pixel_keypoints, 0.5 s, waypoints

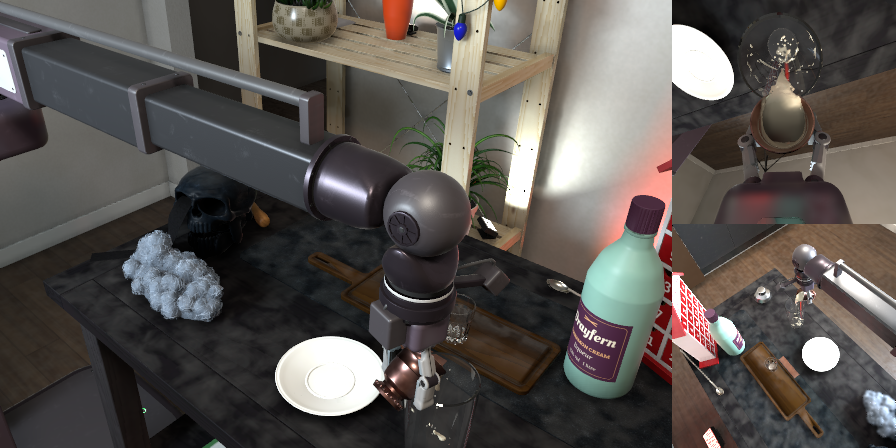R 72 159 627, -3 86 51, 52 45 -73, 42. Camera 1552, 0 -86 -52

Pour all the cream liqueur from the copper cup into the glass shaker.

R609569522555703484588749496
